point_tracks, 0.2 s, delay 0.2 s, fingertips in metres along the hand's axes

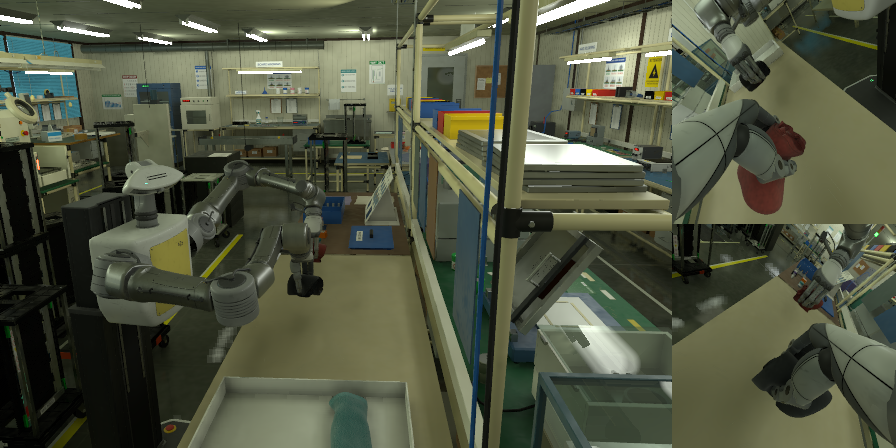R -114 202 1620, 3 96 27, 9 -28 96, 26, tips 15 29 134, 24 70 135, 7 71 135, -11 66 132. L -103 117 1931, 1 96 28, 2 -28 96, 24, tips 15 -31 135, 25 -71 136, 7 -71 135, -12 -66 132. Base. Camera 1560, -1 -96 -27
0: (297.7, 250.4, 1.587)
1: (298.4, 288.7, 1.598)
2: (300.6, 283.0, 1.642)
3 thumb: (0.015, 0.029, 0.134)
4 index: (0.024, 0.070, 0.135)
5 middle: (0.007, 0.071, 0.135)
6 ring: (-0.011, 0.066, 0.132)
10: (307.3, 223.5, 1.897)
11: (308.4, 251.6, 1.952)
12: (307.6, 255.5, 1.910)
13 thumb: (0.015, -0.031, 0.135)
14 index: (0.025, -0.071, 0.136)
15 middle: (0.007, -0.071, 0.135)
16 ring: (-0.012, -0.066, 0.132)
base: (0.000, 0.000, 0.000)

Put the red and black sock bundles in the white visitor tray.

0: (292.4, 261.3, 1.494)
1: (292.7, 301.7, 1.505)
2: (295.2, 295.7, 1.547)
3 thumb: (0.015, 0.031, 0.134)
4 index: (0.024, 0.069, 0.135)
6 ring: (-0.011, 0.065, 0.132)
10: (302.4, 232.8, 1.780)
11: (303.8, 262.7, 1.833)
12: (303.0, 266.9, 1.792)
13 thumb: (0.016, -0.032, 0.134)
14 index: (0.025, -0.070, 0.136)
15 middle: (0.007, -0.072, 0.135)
16 ring: (-0.012, -0.065, 0.132)
